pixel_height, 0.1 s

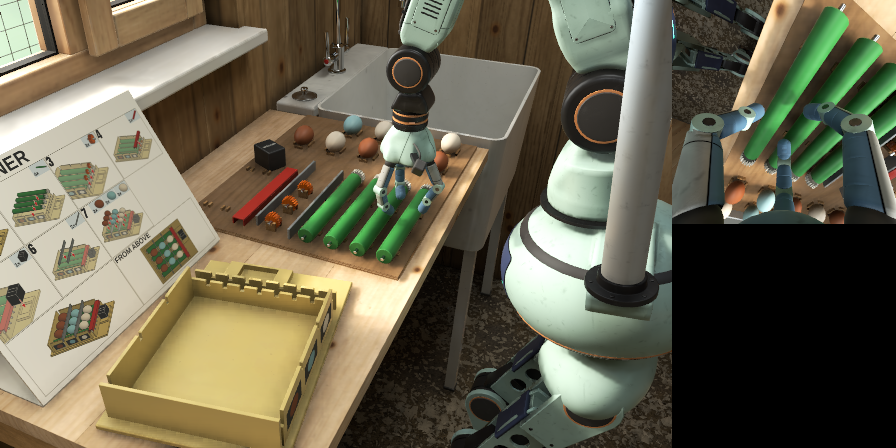R 125 584 972, 0 100 -1, -91 0 41, 52, tips 0 -34 147, 29 17 146, -29 17 147. Base. Camera 650, 0 55 84, 100 0 0

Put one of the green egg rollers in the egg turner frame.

R403205057500500500501t500500500i500500500m500500500
